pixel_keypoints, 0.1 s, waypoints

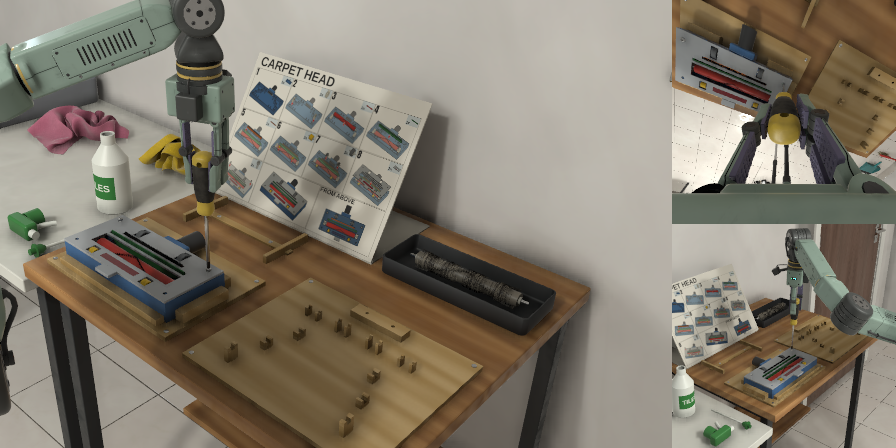R -197 -76 1133, -4 87 49, 96 17 -24, 31. Base. Camera 706, 4 -87 -48

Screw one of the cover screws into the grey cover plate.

R366310502366416511371433492 B500500500
